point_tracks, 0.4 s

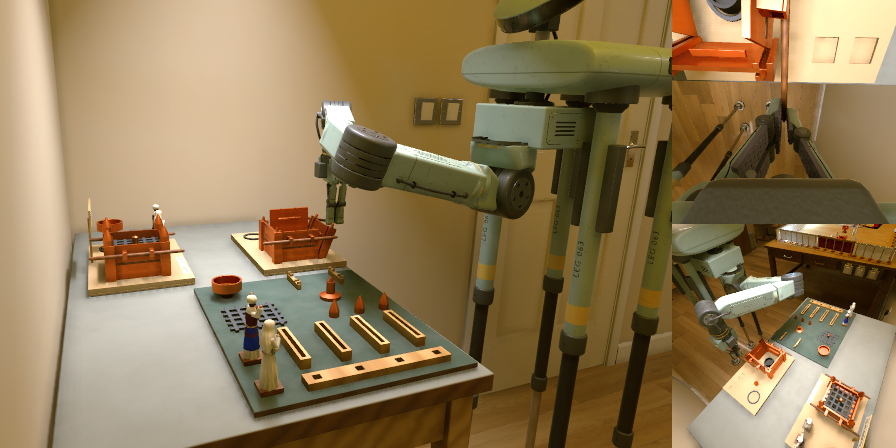R -7 -18 1290, -3 97 23, -42 -22 88, 6. Base. Camera 383, 3 -97 -25
0: (333.6, 167.4, 1.262)
1: (334.4, 217.0, 1.279)
2: (330.1, 214.8, 1.301)
base: (0.000, 0.000, 0.000)

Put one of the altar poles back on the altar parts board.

0: (332.2, 170.0, 1.271)
1: (332.3, 219.1, 1.286)
2: (328.6, 217.6, 1.303)
